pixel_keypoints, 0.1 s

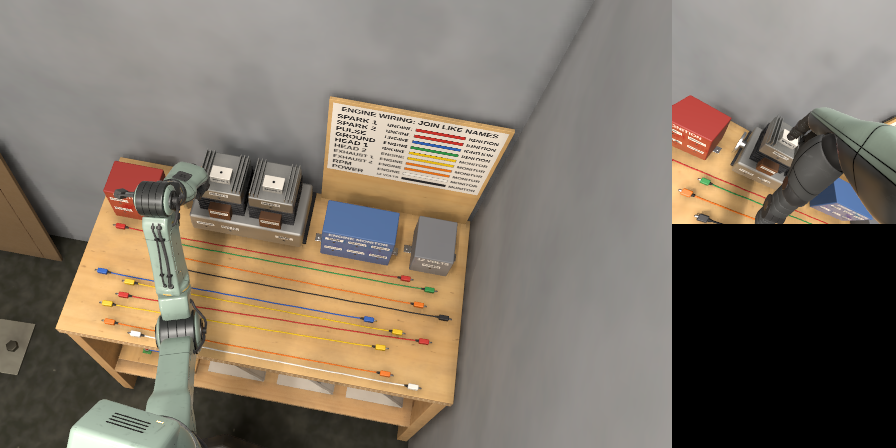R -363 -62 1600, -6 43 90, 30 -85 43, 83, tips 20 -13 147, 20 125 148, 8 52 90, -14 48 79. Base. Camera 1746, 6 -44 -90

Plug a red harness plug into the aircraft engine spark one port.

R349435500350493504364444499t500505501i500488502m500500500r500500500 B500500500
